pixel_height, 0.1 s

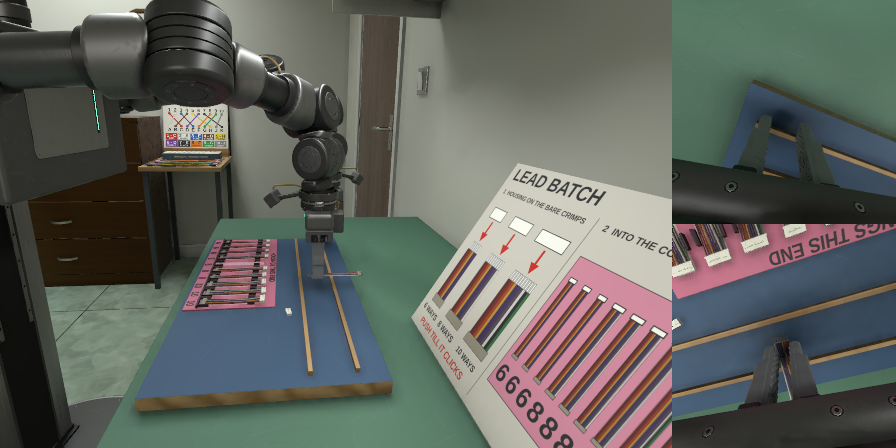R -27 290 685, 0 100 0, -8 0 100, 13. L -17 294 915, 0 100 0, 30 0 -95, 28. Camera 339, 1 28 96, 100 -2 0

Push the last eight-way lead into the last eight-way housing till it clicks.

R318271059500500500487 L326233050500501500500
